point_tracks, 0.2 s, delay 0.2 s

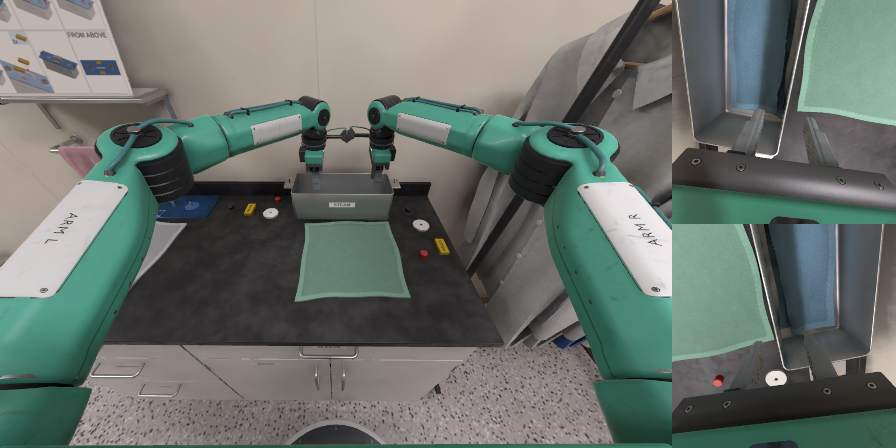R 127 -142 726, 0 70 72, 1 -72 70, 47. L -61 -137 722, -1 70 72, -1 72 -70, 46. Base. Head 0 41. Camera 538, 0 -75 -66
0: (379.4, 144.1, 0.640)
1: (375.3, 185.4, 0.703)
2: (373.0, 173.5, 0.749)
10: (313.7, 145.3, 0.636)
11: (315.3, 186.8, 0.698)
12: (316.6, 174.7, 0.745)
base: (0.000, 0.000, 0.000)
head: (-0.003, 0.719)

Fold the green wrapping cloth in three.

0: (387.2, 154.0, 0.604)
1: (382.3, 197.9, 0.659)
2: (379.0, 184.6, 0.711)
10: (317.7, 155.2, 0.599)
11: (318.8, 199.6, 0.653)
12: (320.2, 185.9, 0.707)
